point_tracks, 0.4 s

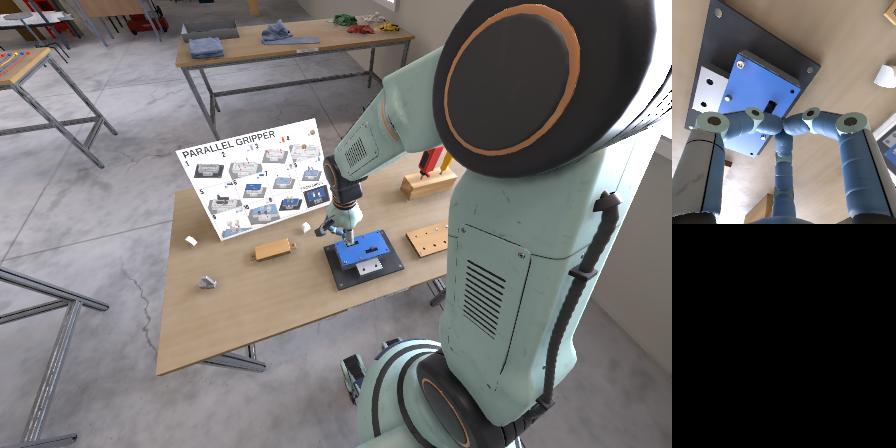R 22 32 669, 1 58 82, -32 -77 55, 3, tips 0 -10 133, 7 4 133, -8 5 133. Base. Camera 658, 0 -58 -81
0: (343.3, 208.2, 0.571)
1: (343.7, 236.7, 0.662)
2: (341.2, 230.6, 0.675)
3: (0.000, -0.010, 0.133)
4: (0.007, 0.004, 0.133)
5: (-0.008, 0.005, 0.133)
base: (0.000, 0.000, 0.000)

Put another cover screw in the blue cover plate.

0: (336.7, 214.3, 0.587)
1: (337.6, 241.1, 0.679)
2: (335.4, 235.6, 0.690)
3: (0.000, -0.007, 0.130)
4: (0.003, 0.002, 0.129)
5: (-0.004, 0.002, 0.129)
